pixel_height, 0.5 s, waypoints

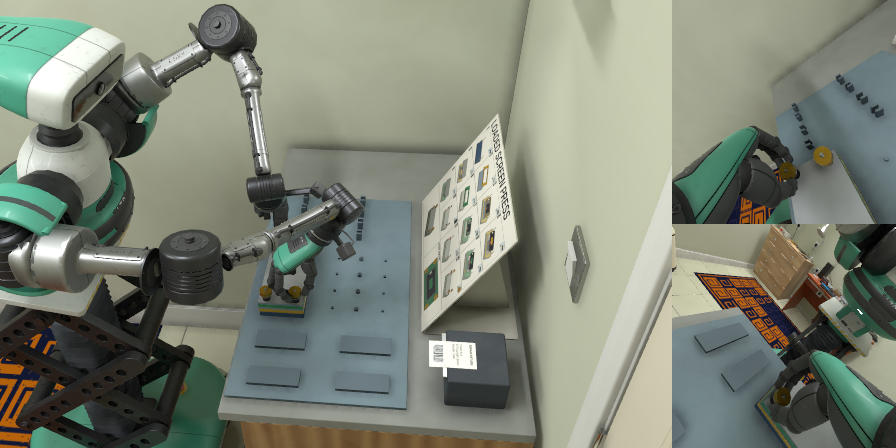R -103 1001 945, 0 100 0, -97 0 -24, 21, tips 16 27 125, 24 63 126, 6 65 126, -10 40 66, -22 39 60. L -145 999 1140, -1 100 0, 6 0 -100, 21, tips 15 -29 125, 24 -64 127, 7 -65 126, -9 -41 66, -21 -39 59. Base. Camera 1080, -1 66 75, 100 2 0

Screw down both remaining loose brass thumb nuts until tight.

R293292078499613500482t501513497i499494498m500493498r500500497l501500497 L279227080498612500483t500488497i499509497m499506497r499500495l501500497 B500500500
